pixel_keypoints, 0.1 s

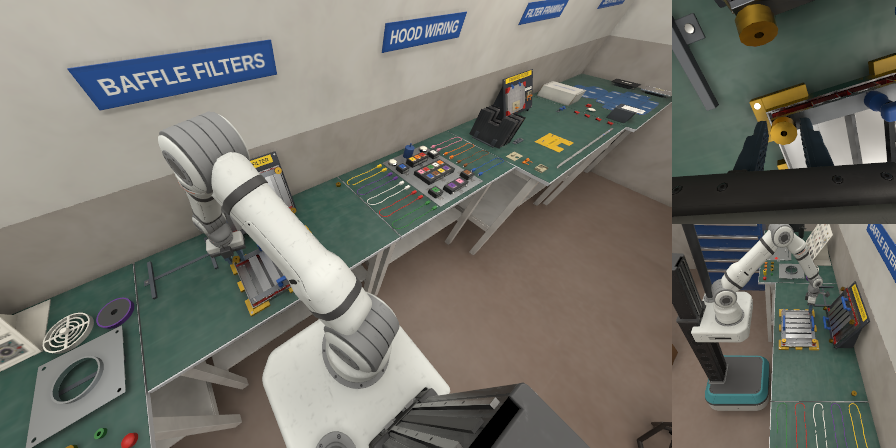R -369 129 828, 1 64 77, 94 -28 22, 33. Base. Camera 769, 0 -64 -77

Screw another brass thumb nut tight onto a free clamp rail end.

R387522500396554501404547500
